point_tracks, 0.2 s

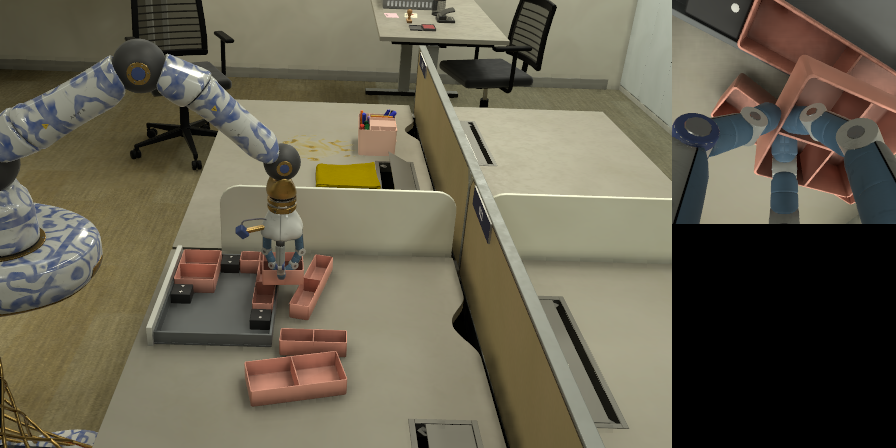R -115 100 1606, -3 89 45, 2 -45 89, 1, tips 0 -10 145, 5 3 145, -9 5 145. Base. Camera 1664, 4 -89 -45
0: (281.0, 219.9, 1.552)
1: (280.5, 272.6, 1.597)
2: (281.4, 267.5, 1.616)
3: (0.000, -0.010, 0.145)
4: (0.005, 0.003, 0.145)
5: (-0.009, 0.005, 0.145)
base: (0.000, 0.000, 0.000)

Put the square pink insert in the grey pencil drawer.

0: (277.8, 215.4, 1.548)
1: (278.0, 267.9, 1.595)
2: (278.9, 263.1, 1.613)
3: (0.000, -0.002, 0.141)
4: (-0.006, -0.004, 0.138)
5: (0.002, -0.001, 0.139)
